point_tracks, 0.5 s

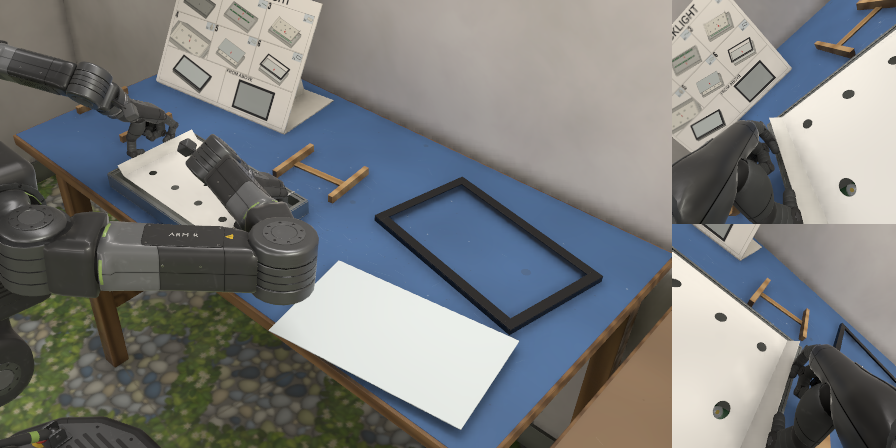R -143 -7 1492, 0 77 63, 68 -46 56, 30, tips 16 16 107, 16 78 107, 6 43 74, -10 40 66, -21 39 60. L -388 -157 1672, 1 77 63, -69 46 -56, 30, tips 16 -16 107, 16 -79 108, 7 -43 74, -10 -41 66, -22 -39 60. Base. Camera 971, 0 -78 -63
0: (256.0, 167.7, 1.416)
1: (250.2, 225.4, 1.478)
2: (269.6, 213.3, 1.506)
3: (0.016, 0.016, 0.107)
4: (0.016, 0.078, 0.107)
5: (0.006, 0.043, 0.074)
6: (-0.010, 0.040, 0.066)
7: (-0.021, 0.039, 0.060)
10: (144.4, 100.7, 1.596)
11: (143.7, 154.6, 1.658)
12: (163.0, 144.9, 1.686)
13: (0.016, -0.016, 0.107)
14: (0.016, -0.079, 0.108)
15: (0.007, -0.043, 0.074)
16: (-0.010, -0.041, 0.066)
17: (-0.022, -0.039, 0.060)
base: (0.000, 0.000, 0.000)

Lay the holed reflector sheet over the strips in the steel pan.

0: (255.8, 173.0, 1.424)
1: (249.9, 230.2, 1.485)
2: (269.4, 218.0, 1.514)
3: (0.019, 0.014, 0.106)
4: (0.016, 0.078, 0.108)
10: (145.9, 106.3, 1.603)
11: (145.1, 159.8, 1.665)
12: (164.3, 150.1, 1.693)
13: (0.019, -0.014, 0.106)
14: (0.016, -0.079, 0.107)
16: (-0.010, -0.040, 0.065)
17: (-0.022, -0.039, 0.059)
